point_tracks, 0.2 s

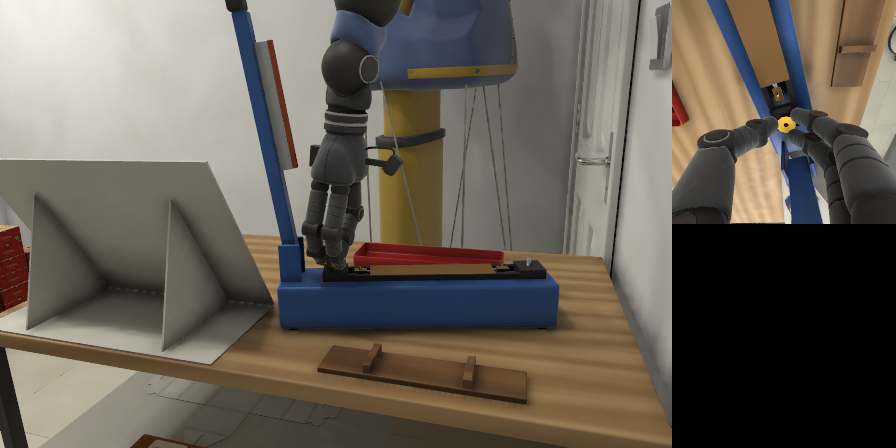R -1 40 777, -7 95 31, -42 25 -87, 13, tips 0 -19 176, 15 18 178, -15 16 177. Base. Camera 356, -4 -96 -27
0: (340.8, 171.2, 0.740)
1: (339.1, 246.5, 0.792)
2: (329.8, 253.1, 0.763)
3: (0.000, -0.019, 0.176)
4: (0.015, 0.018, 0.178)
5: (-0.015, 0.016, 0.177)
base: (0.000, 0.000, 0.000)

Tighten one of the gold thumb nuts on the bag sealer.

0: (341.0, 171.2, 0.739)
1: (340.1, 246.2, 0.793)
2: (329.3, 253.5, 0.761)
3: (0.000, -0.021, 0.176)
4: (0.015, 0.020, 0.178)
5: (-0.015, 0.018, 0.177)
